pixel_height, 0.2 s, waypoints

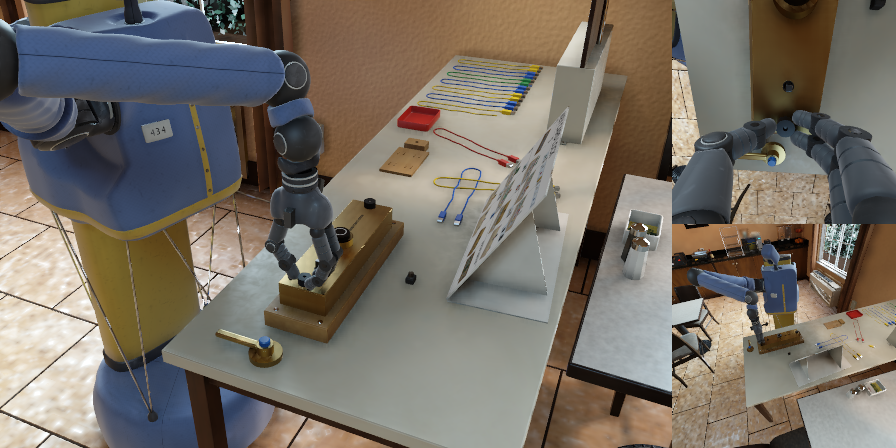R -68 707 989, -1 100 0, 91 0 -42, 19, tips 0 -22 177, 15 20 177, -15 20 178. Base. Camera 816, -1 52 85, 100 1 0

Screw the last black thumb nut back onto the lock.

R303272109500453500513t500493500i500505500m500508500 B500500500
